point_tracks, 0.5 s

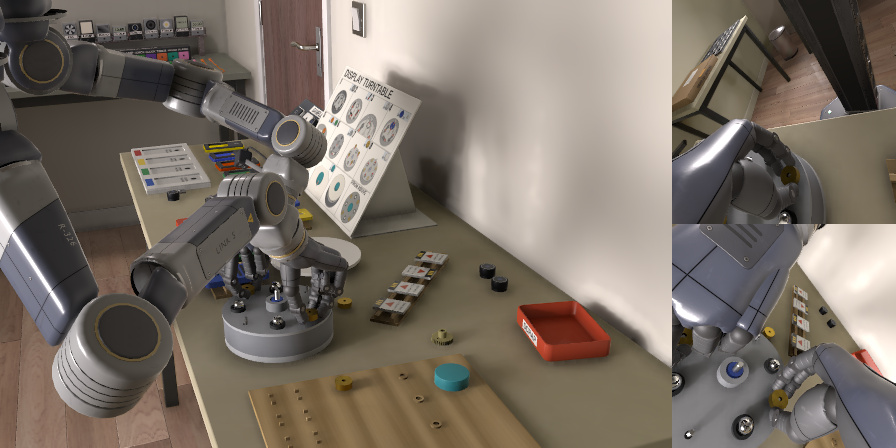R -38 125 1145, 2 93 37, 64 -29 71, 16, tips 14 32 124, 24 63 125, 6 62 125, -10 43 56, -22 42 51. L -136 96 1226, 2 93 36, 64 -29 71, 15, tips 14 -32 124, 24 -63 125, 6 -60 124, -10 -42 56, -22 -41 51. Base. Camera 596, -2 -93 -36
0: (306.2, 232.9, 1.101)
1: (300.5, 314.6, 1.132)
2: (317.0, 305.3, 1.158)
3: (0.014, 0.032, 0.124)
4: (0.024, 0.063, 0.125)
5: (0.006, 0.062, 0.125)
6: (-0.010, 0.043, 0.056)
7: (-0.022, 0.042, 0.051)
10: (242.1, 212.1, 1.184)
11: (255.2, 281.2, 1.239)
12: (238.9, 289.0, 1.214)
13: (0.014, -0.032, 0.124)
14: (0.024, -0.063, 0.125)
15: (0.006, -0.060, 0.124)
16: (-0.010, -0.042, 0.056)
17: (-0.022, -0.041, 0.051)
base: (0.000, 0.000, 0.000)

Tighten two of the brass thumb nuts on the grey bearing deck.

0: (305.7, 232.6, 1.101)
1: (303.0, 311.8, 1.139)
2: (314.7, 307.6, 1.150)
3: (0.017, 0.045, 0.120)
4: (0.023, 0.057, 0.123)
5: (0.007, 0.057, 0.123)
10: (241.7, 212.0, 1.183)
11: (252.1, 283.1, 1.232)
12: (240.7, 286.7, 1.220)
13: (0.016, -0.042, 0.121)
14: (0.023, -0.059, 0.124)
15: (0.006, -0.058, 0.124)
16: (-0.010, -0.043, 0.056)
17: (-0.021, -0.042, 0.051)
